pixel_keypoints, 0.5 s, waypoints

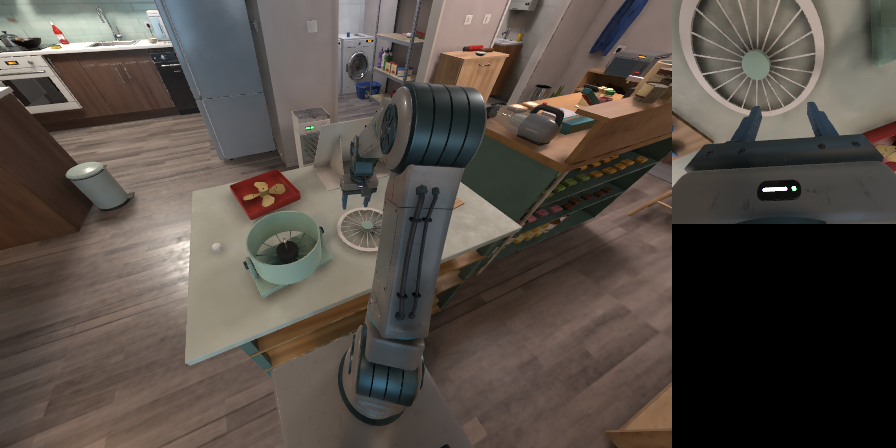R 67 -69 785, -6 61 79, -98 11 -16, 66. Base. Head -22 46. Camera 599, 0 -69 -72

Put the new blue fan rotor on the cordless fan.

R574406574578449548554448567 B500500500
